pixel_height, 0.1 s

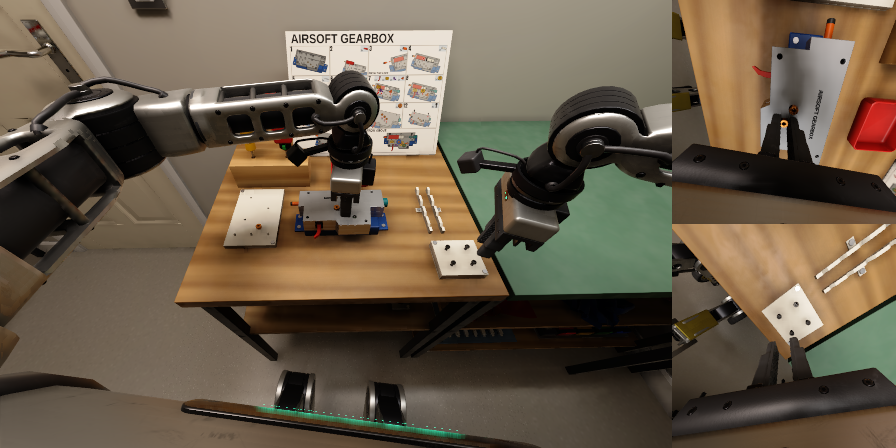R 252 336 220, 0 100 0, 37 0 93, 18. L 21 360 324, 0 100 -1, 12 1 99, 11. Base. Head 6 52. Camera 438, 0 79 62, 100 0 0

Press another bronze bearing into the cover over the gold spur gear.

R486243102 L345207078500525499490 B500500500
